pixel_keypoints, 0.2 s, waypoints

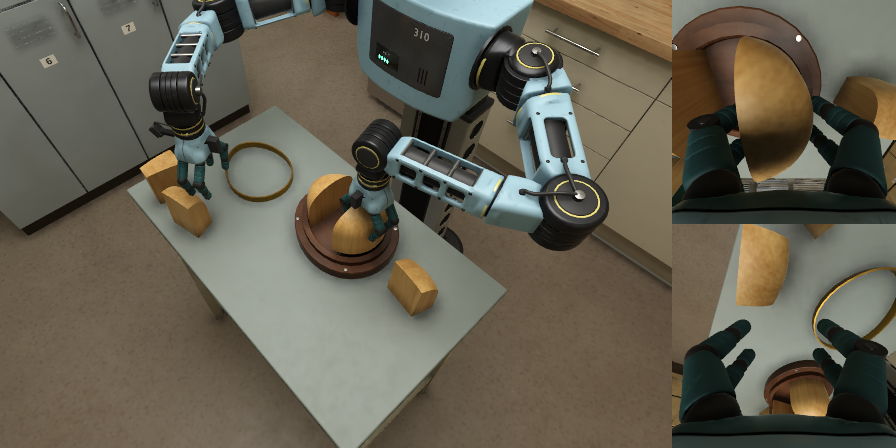R -271 -100 922, 1 57 82, 29 -79 54, 68, tips 19 -42 131, 19 42 131, -19 42 131, -19 -42 131. L 66 -5 907, -1 57 82, 67 61 -42, 48, tips 19 32 130, 19 -33 131, -19 -32 131, -19 32 131. Base. Camera 1655, 0 -57 -82

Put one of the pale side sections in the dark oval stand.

R326373508329457508359413506t500500500i500500500m500500500r500500500 L535439499540506503522483496t500475493i500539485m500538485r500462485 B500500500
